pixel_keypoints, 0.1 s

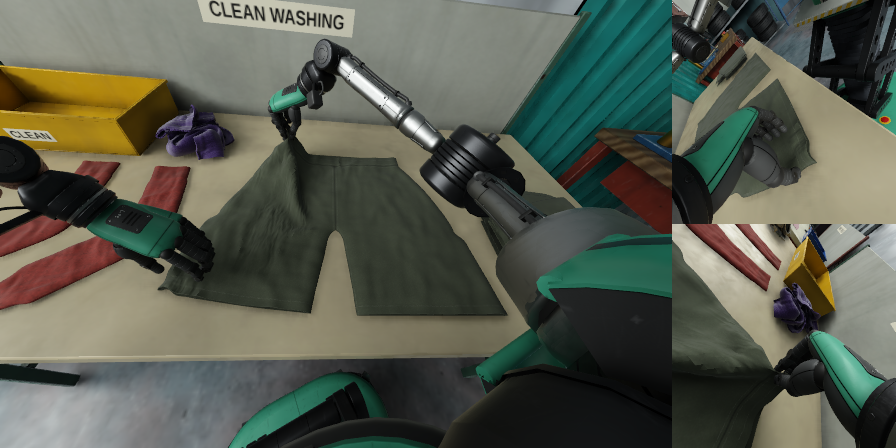R -132 -240 603, -11 47 88, -99 -17 -4, 0, tips 14 36 125, 21 50 126, 2 50 126, -12 47 122, -28 49 110. L -273 80 389, -4 64 77, -99 -11 4, 60, tips 15 -9 124, 21 -84 125, 4 -85 125, -13 -84 122, -27 -87 109. Base. Head -26 40. Camera 1224, 9 -63 -77

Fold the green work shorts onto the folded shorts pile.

R446300500455367500446365500t506542478i498476488m503487493r500500500l500500500 L302509524322567519368576519t500500500i500500500m500499500r500501500l500500500 B500500500
